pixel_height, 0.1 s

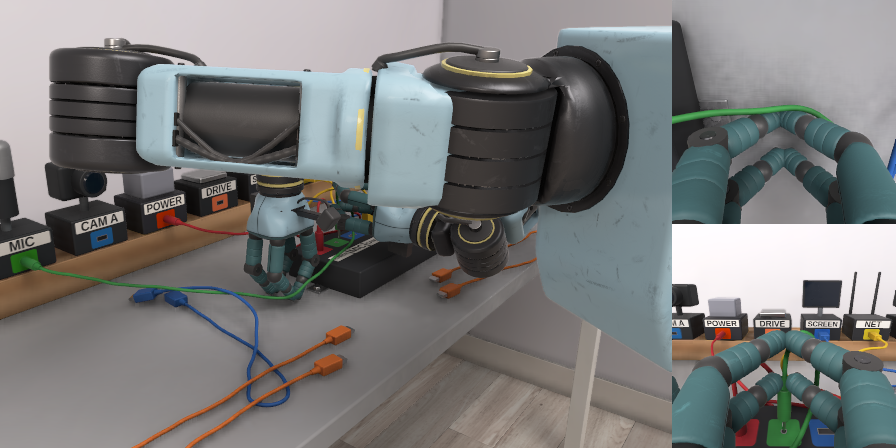R 9 256 883, -79 -10 61, 61 -2 79, 0, tips 19 -5 130, 19 7 130, -19 9 129, -19 -8 129. L -70 351 774, 0 100 0, -62 0 -78, 0, tips 19 2 129, 19 -7 131, -19 -4 130, -19 4 130. Base. Camera 369, 0 32 95, 100 0 0

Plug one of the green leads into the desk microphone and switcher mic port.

R338201104500500500500t500504498i500493497m500484491r500516492 L282287018t500470477i500543458m500543458r500457458 B500500500
